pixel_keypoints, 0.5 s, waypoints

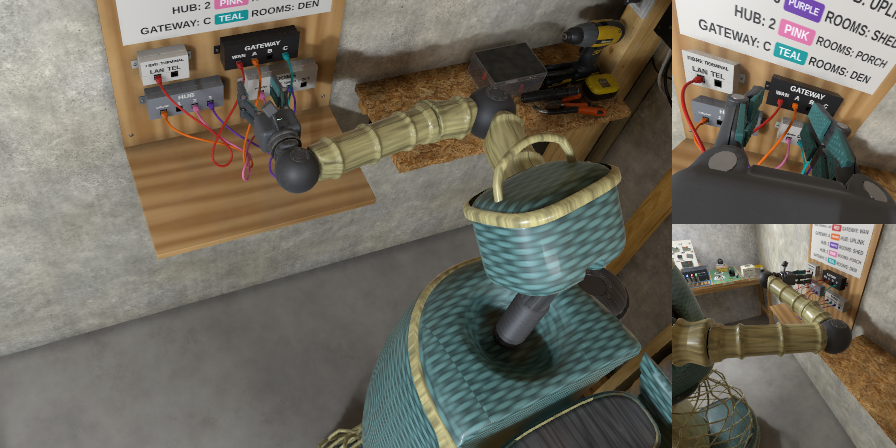R -160 -272 1468, -38 -74 56, 92 -24 30, 60. Base. Camera 2260, 12 -56 -82

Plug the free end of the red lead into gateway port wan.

R456390447415334448456322450 B500500500
